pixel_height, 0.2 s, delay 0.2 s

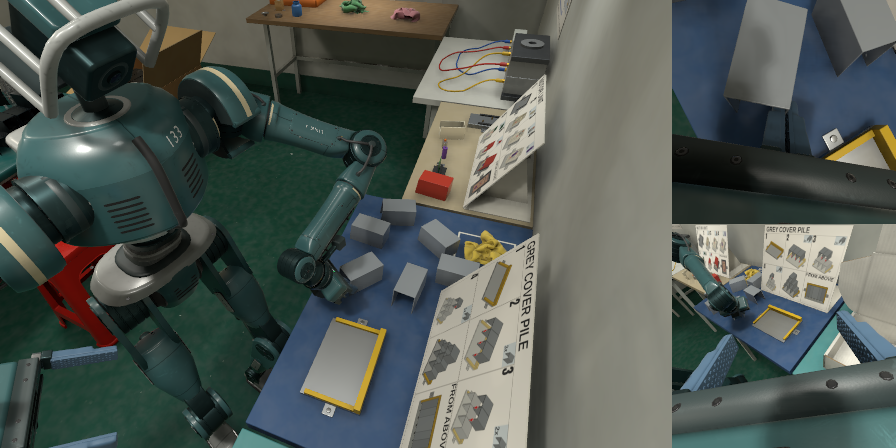R -310 491 207, 87 35 35, 38 -1 -93, 110. L 4 783 580, 53 79 31, 51 0 -86, 2. Base. Camera 826, -3 70 72, 100 4 0

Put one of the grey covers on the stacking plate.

R106394335 L342301061500544499498 B500500500
